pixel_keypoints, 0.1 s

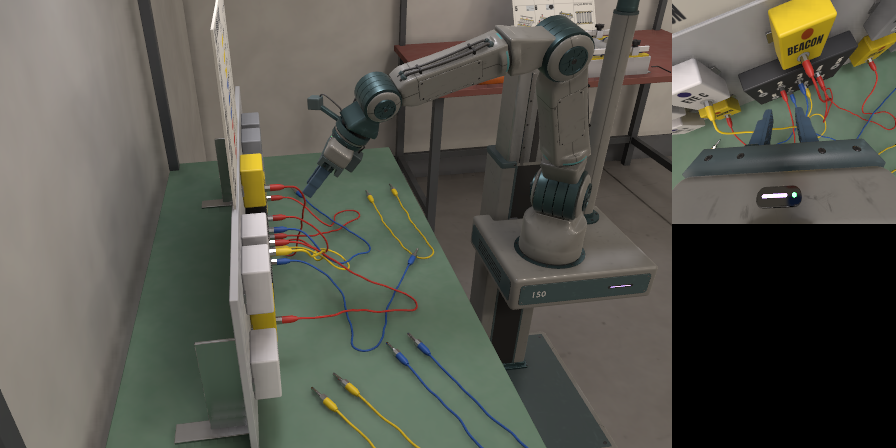R -47 -76 1166, -55 67 50, 16 -51 85, 32. Base. Camera 821, -2 -85 -52

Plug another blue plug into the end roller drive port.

R509359543474429548481413546 B500500500
